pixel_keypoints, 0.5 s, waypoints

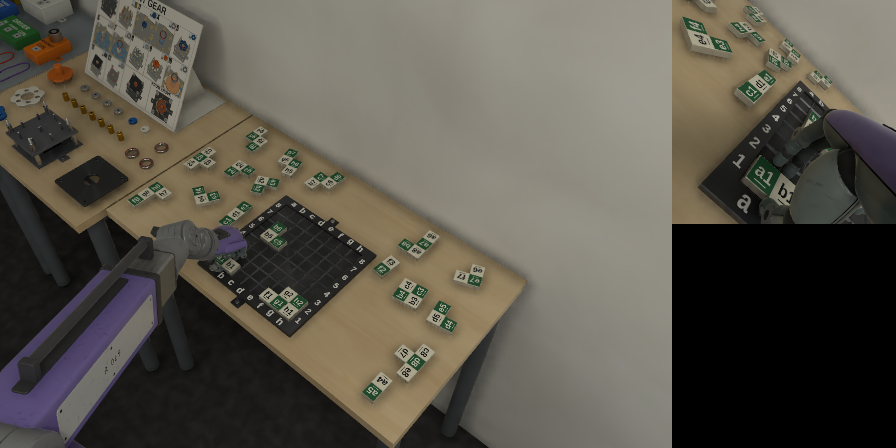R -243 79 1377, 1 63 77, 57 -64 52, 32, tips 16 23 121, 23 71 122, 7 67 124, -8 29 65, -17 31 57. Base. Camera 1907, 2 -67 -74

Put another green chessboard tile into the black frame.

R381491491380556491397529494t499498501i500503501m500507499r499502510l499500511
